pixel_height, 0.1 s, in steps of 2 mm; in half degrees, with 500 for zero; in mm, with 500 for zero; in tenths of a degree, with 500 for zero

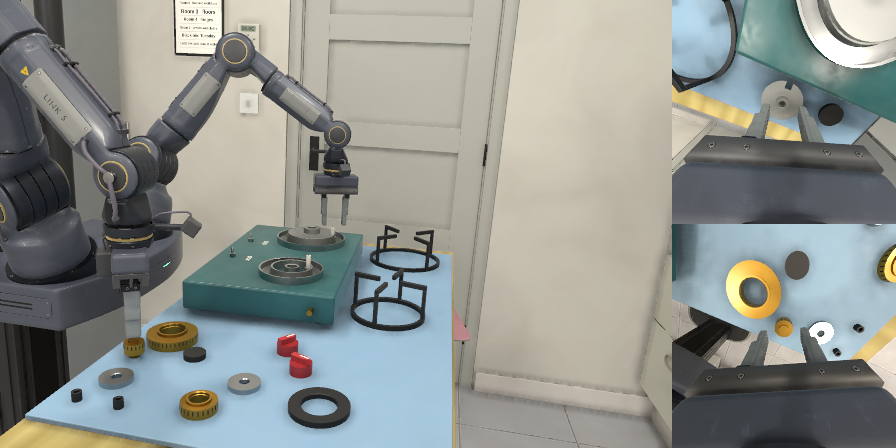R -286 348 737, 0 100 0, 34 0 -94, 46. L 11 328 1352, 1 100 -1, -99 0 -15, 40. Base. Camera 1274, 1 24 97, 100 -5 0

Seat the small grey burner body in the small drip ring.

R132320463 L334224466501514501500
